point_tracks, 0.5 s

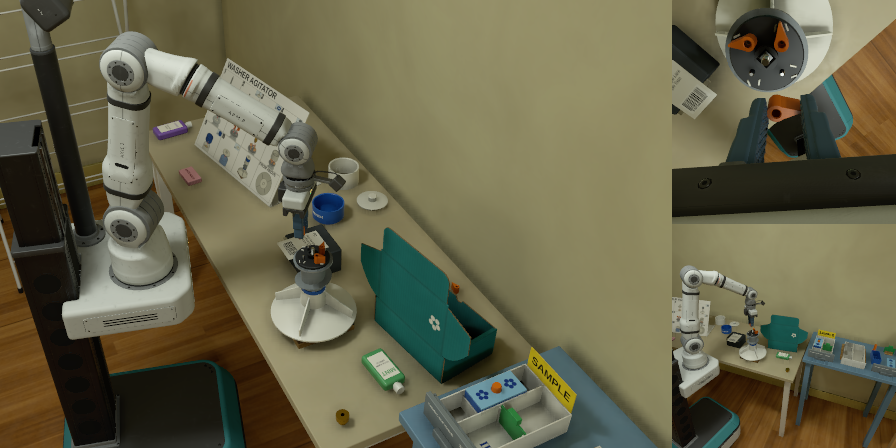R -78 10 1764, 0 78 63, -23 61 -76, 25. Base. Camera 1409, 1 -78 -62
0: (298.6, 183.6, 1.689)
1: (302.7, 221.1, 1.781)
2: (297.4, 233.5, 1.747)
base: (0.000, 0.000, 0.000)

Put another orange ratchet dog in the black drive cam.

0: (299.3, 191.8, 1.699)
1: (302.8, 230.0, 1.788)
2: (298.6, 239.9, 1.761)
